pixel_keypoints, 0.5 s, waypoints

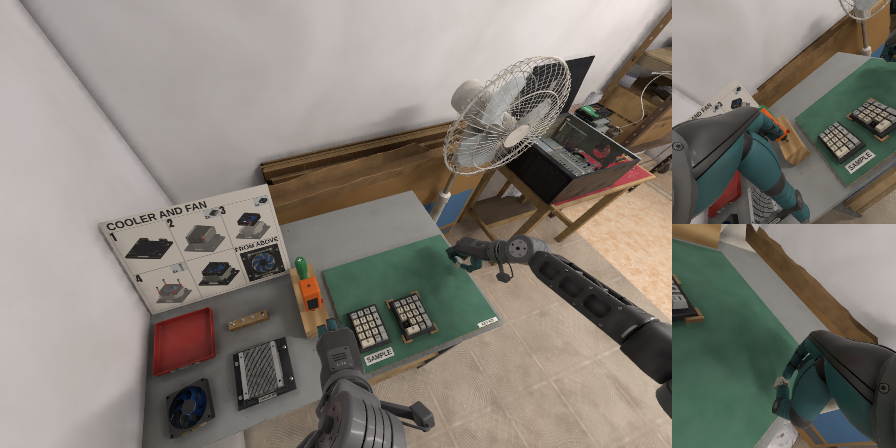R 386 127 851, 1 59 81, -68 -59 43, 4, tips 18 33 107, 18 59 108, 7 45 63, -10 42 56. L 16 255 498, 0 59 81, 23 78 -58, 96, tips 15 12 123, 21 -106 124, 4 -106 125, -13 -107 122. Base. Camera 800, 0 -59 -81

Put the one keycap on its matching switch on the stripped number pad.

R632532480619565485616561479t500503498i501495497m500500500r500499501 B501500500
